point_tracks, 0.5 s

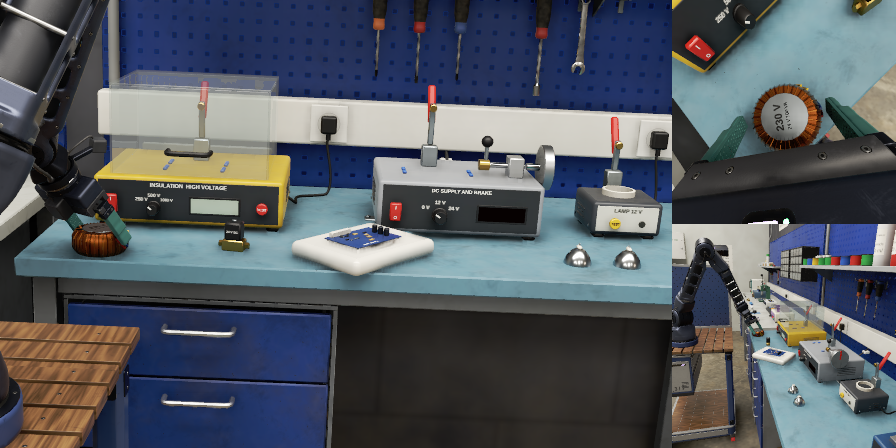R -410 10 1616, 30 65 70, 83 19 -53, 110. Camera 483, 5 -97 -26
0: (63.1, 181.9, 1.532)
1: (72.5, 221.9, 1.650)
2: (124.7, 236.2, 1.582)

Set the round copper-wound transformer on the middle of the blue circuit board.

0: (65.0, 185.6, 1.537)
1: (82.2, 227.4, 1.645)
2: (118.2, 237.3, 1.597)
